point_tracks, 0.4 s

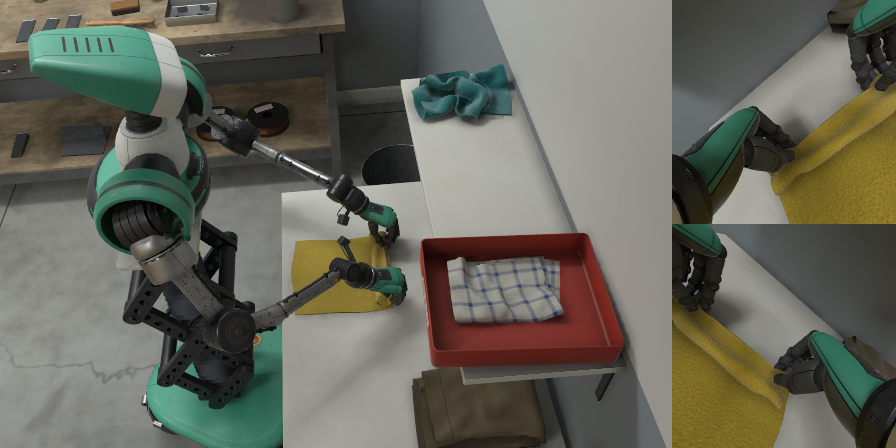R 148 183 1755, 15 58 80, 96 -29 2, 2, tips 15 37 126, 22 54 127, 3 54 127, -12 47 122, -27 49 109. L 143 54 1871, 17 74 65, -98 3 22, 0, tips 16 -36 125, 22 -51 126, 4 -51 126, -12 -47 122, -28 -49 109. Base. Camera 2241, -6 -67 -74
0: (386.2, 267.7, 1.659)
1: (386.4, 292.5, 1.755)
2: (394.2, 290.1, 1.755)
3: (0.015, 0.037, 0.126)
4: (0.022, 0.054, 0.127)
5: (0.003, 0.054, 0.127)
6: (-0.012, 0.047, 0.122)
7: (-0.027, 0.049, 0.109)
10: (380.0, 210.4, 1.793)
11: (381.7, 242.0, 1.873)
12: (388.7, 241.9, 1.869)
13: (0.016, -0.036, 0.125)
14: (0.022, -0.051, 0.126)
15: (0.004, -0.051, 0.126)
16: (-0.012, -0.047, 0.122)
17: (-0.028, -0.049, 0.109)
base: (0.000, 0.000, 0.000)

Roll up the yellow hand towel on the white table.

0: (376.4, 265.4, 1.653)
1: (383.8, 290.4, 1.746)
2: (390.8, 287.7, 1.744)
3: (0.017, 0.058, 0.118)
4: (0.020, 0.043, 0.122)
5: (0.004, 0.046, 0.123)
7: (-0.027, 0.050, 0.109)
10: (371.5, 208.9, 1.784)
11: (379.2, 239.1, 1.865)
12: (386.0, 238.4, 1.859)
13: (0.017, -0.056, 0.119)
14: (0.020, -0.039, 0.121)
15: (0.004, -0.045, 0.123)
17: (-0.027, -0.049, 0.109)
